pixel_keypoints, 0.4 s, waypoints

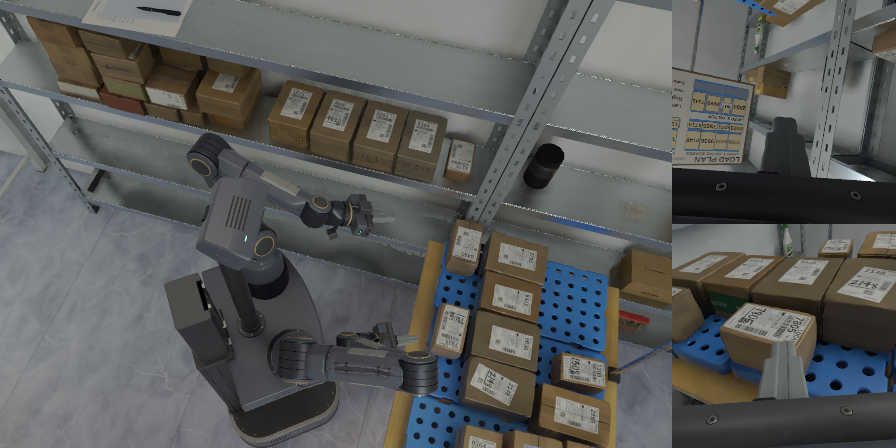R 240 359 1669, 92 -1 39, 19 88 -44, 0. L 150 -18 1492, 91 6 41, -19 -82 54, 0. Base. Camera 2583, 2 -48 -87

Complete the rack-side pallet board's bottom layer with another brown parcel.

R564645438598626440602639436 L514484500552482501553495498 B500500500
